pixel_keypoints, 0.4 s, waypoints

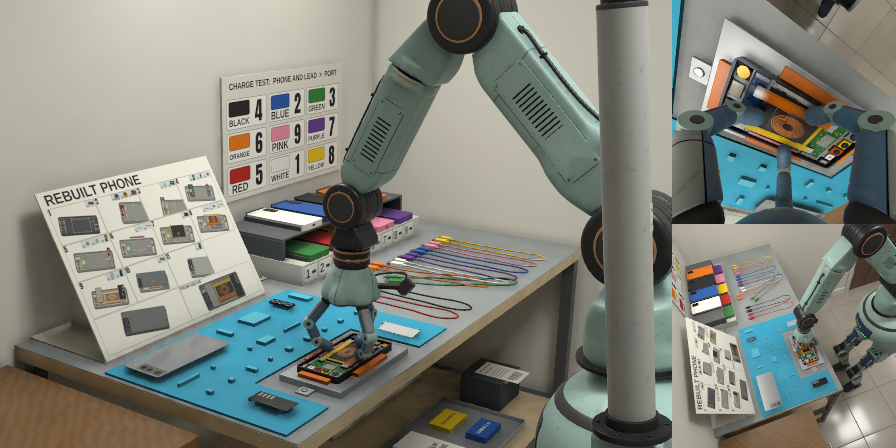R 22 209 1498, -2 97 26, -54 21 -82, 50, tips 0 -31 133, 28 17 133, -30 17 133. Base. Camera 614, 1 -96 -26

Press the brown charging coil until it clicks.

R513580498521675496502692501t500504500i495498500m506497500
